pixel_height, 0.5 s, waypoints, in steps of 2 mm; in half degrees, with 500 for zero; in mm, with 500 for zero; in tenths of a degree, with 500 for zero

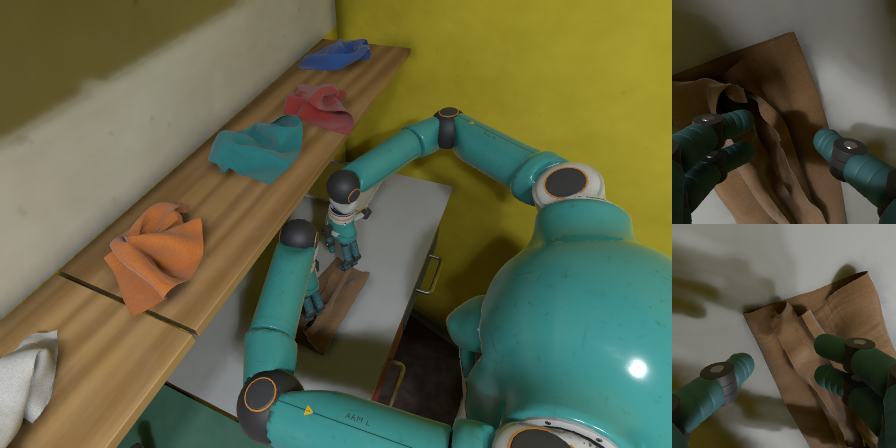R -50 774 649, -11 99 4, 59 10 -80, 40, tips 0 -29 146, 12 28 147, -12 28 146. L -134 775 513, -11 99 5, -60 -10 79, 40, tips 0 29 146, 12 -28 147, -12 -28 146. Base. Camera 1659, -5 71 70, 100 7 0

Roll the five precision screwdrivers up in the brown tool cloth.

R337257442505446496499t500500500i500500500m500500500 L305298441504446495501t500500500i500500500m500500500 B500500500
